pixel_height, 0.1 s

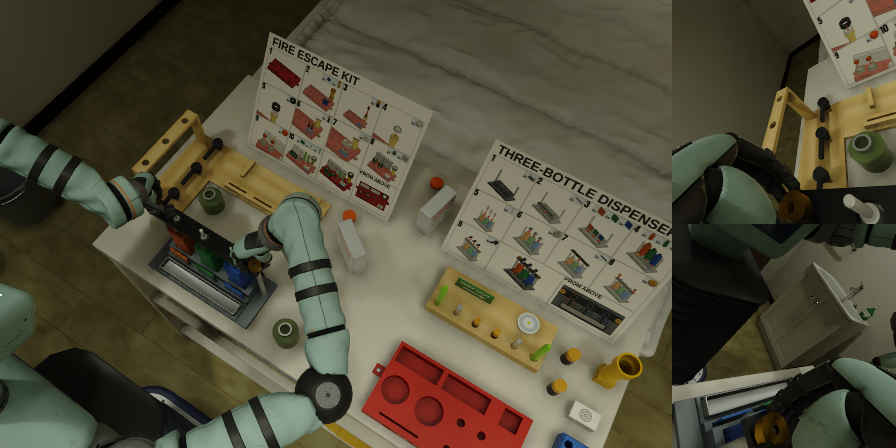R -161 1007 423, 0 100 0, -100 0 2, 21, tips 12 21 105, 20 55 106, 6 55 106. L -375 1007 563, 0 100 0, 14 0 -99, 23, tips 13 -20 105, 20 -55 105, 5 -55 106. Base. Camera 1192, 0 89 45, 100 0 0

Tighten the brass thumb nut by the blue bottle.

R254264184500524500484t501510497i499496498m500497498 L155202184500523500498t500500500i500504500m500499499
